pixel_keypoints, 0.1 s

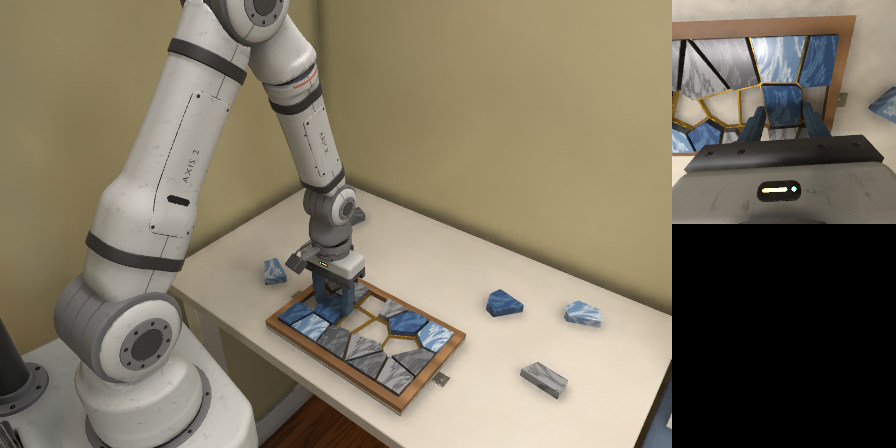R -4 146 1006, 3 82 57, -80 -33 51, 53. Camera 729, -3 -82 -57

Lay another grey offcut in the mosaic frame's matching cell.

R495528496513617497482593497
